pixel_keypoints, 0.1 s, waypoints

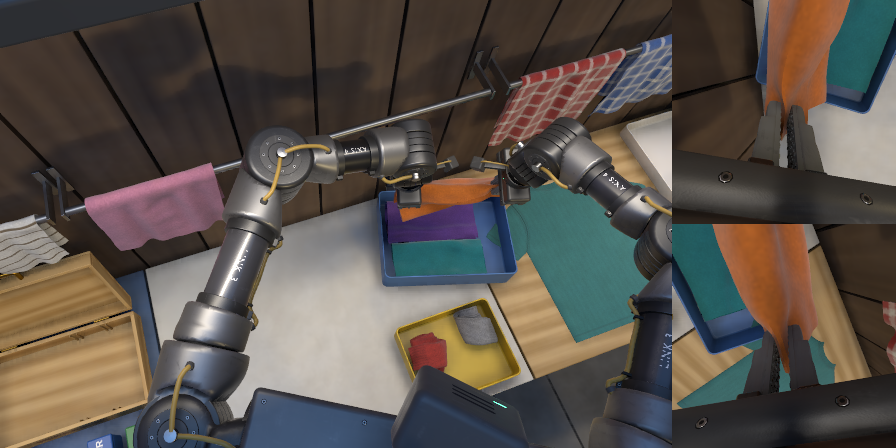R 359 -83 1115, -2 14 99, -3 -99 14, 10. L 156 -76 1110, 10 14 98, 4 99 -14, 8. Camera 1284, 0 -42 -91

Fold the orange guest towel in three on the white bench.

R682417500662443501661429499 L574422500572447500571434499
